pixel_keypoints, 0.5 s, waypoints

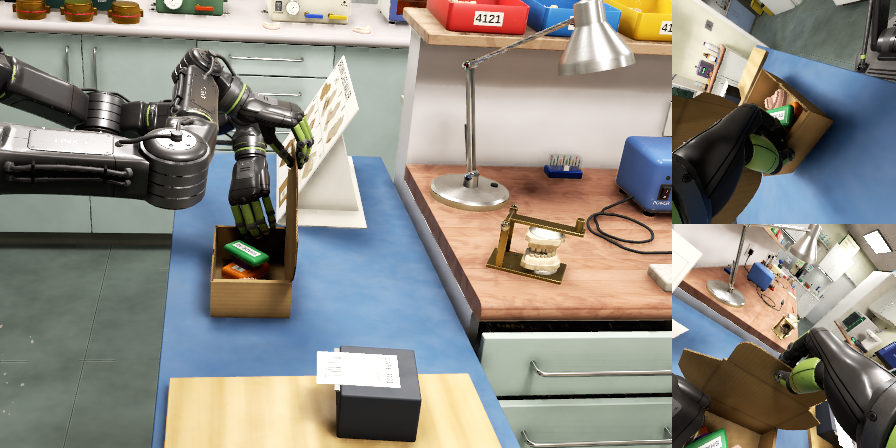R -73 -113 1459, 27 85 45, 96 -29 -2, 0, tips 15 40 124, 21 53 125, 5 53 125, -12 54 122, -28 58 109. L -159 15 1612, 21 90 38, 14 -41 90, 3, tips 16 -36 124, 21 -56 125, 3 -53 125, -12 -50 121, -28 -52 110. Base. Camera 778, 8 -90 -43

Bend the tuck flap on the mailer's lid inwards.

R415322504452408502461399500t502519493i499492497m499493496r500496498l500499500 L401429502417512501415518504t501472487i499517492m501509496r501503498l500500500 B500500500
